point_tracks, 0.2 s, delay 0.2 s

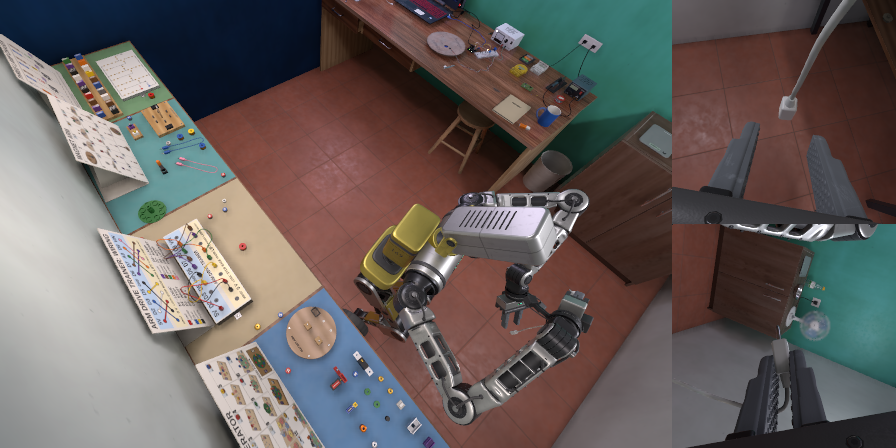R 654 202 835, 72 -31 62, 0 -89 -45, 11. L 629 355 1111, 11 90 43, -97 19 -17, 40. Base. Camera 1245, 8 -46 -88
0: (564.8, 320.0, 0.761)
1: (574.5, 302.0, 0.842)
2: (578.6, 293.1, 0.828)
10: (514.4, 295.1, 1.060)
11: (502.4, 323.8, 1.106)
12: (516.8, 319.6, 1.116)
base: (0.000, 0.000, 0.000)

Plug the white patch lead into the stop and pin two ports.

0: (564.8, 319.9, 0.761)
1: (575.2, 300.4, 0.840)
2: (577.8, 294.6, 0.831)
10: (517.2, 304.2, 1.052)
11: (505.3, 332.8, 1.098)
12: (519.7, 328.4, 1.108)
